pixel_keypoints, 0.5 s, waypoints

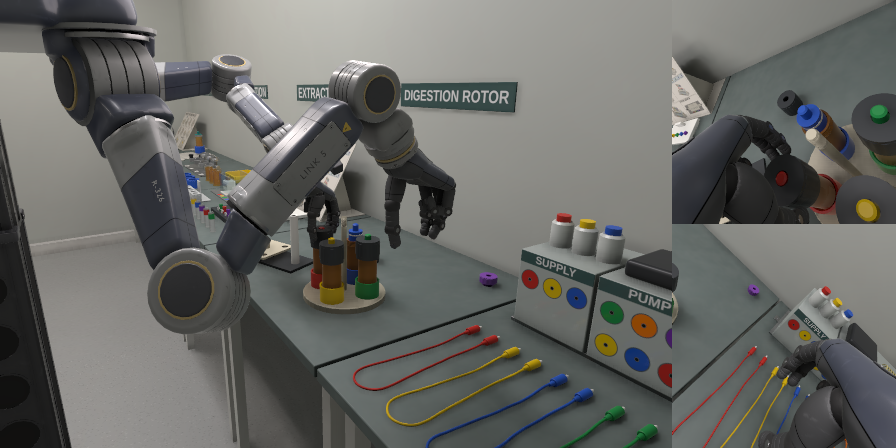R 115 14 687, 1 96 29, 78 -19 59, 57, tips 15 10 124, 24 83 125, 6 83 125, -10 40 66, -21 39 60. L -31 17 1051, 1 96 28, -50 25 -83, 57, tips 15 -11 124, 24 -82 125, 6 -83 125, -10 -40 62, -22 -40 57. Base. Camera 1245, -1 -96 -29

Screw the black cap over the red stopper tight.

R579393501558521503591506499t500500500i501500500m500500500r500500500l500500500 L485432499493515504478504496t500495500i500505500m500505500r500500504l501501503 B500500500
